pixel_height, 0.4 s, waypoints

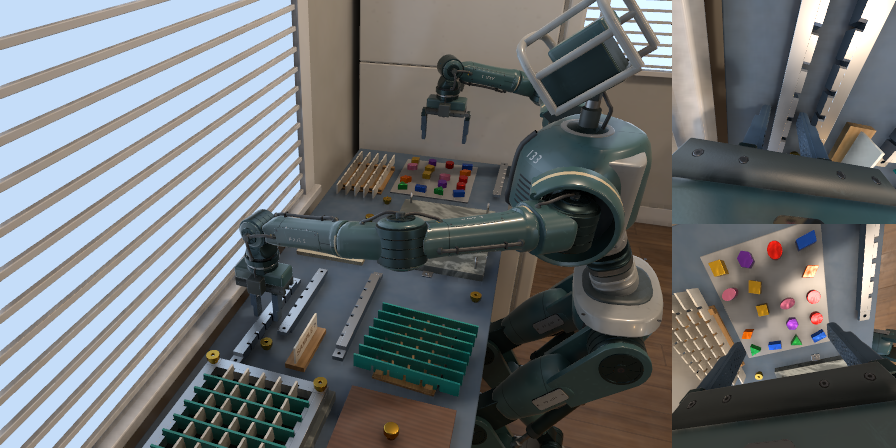R 315 643 1601, 0 100 1, 94 0 -34, 110. L -157 776 951, 0 100 0, 93 0 -36, 36. Base. Camera 799, -1 51 86, 100 1 0

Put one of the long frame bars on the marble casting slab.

R443136156500500500500 L267315013500500500500 B500500500
